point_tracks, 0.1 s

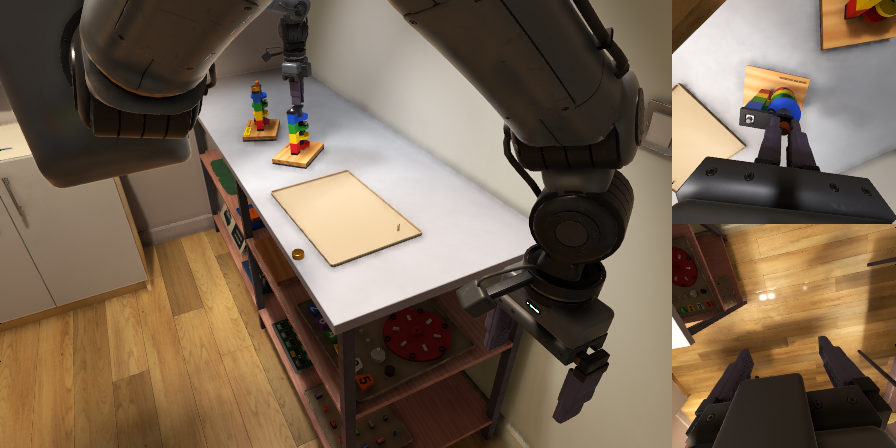R 213 161 510, 3 82 57, 43 50 -75, 94. L -120 -391 1457, 2 82 57, 32 -55 77, 14. Base. Camera 686, -3 -82 -57
0: (555.0, 288.2, 0.442)
1: (493.3, 334.1, 0.552)
2: (571.1, 411.1, 0.467)
10: (294.0, 59.7, 1.389)
11: (298.9, 96.9, 1.471)
12: (294.7, 100.6, 1.444)
base: (0.000, 0.000, 0.000)

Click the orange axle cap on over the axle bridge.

0: (555.7, 288.5, 0.441)
1: (493.7, 334.4, 0.552)
2: (571.8, 411.6, 0.466)
10: (294.5, 63.2, 1.394)
11: (298.7, 100.8, 1.470)
12: (296.2, 103.0, 1.455)
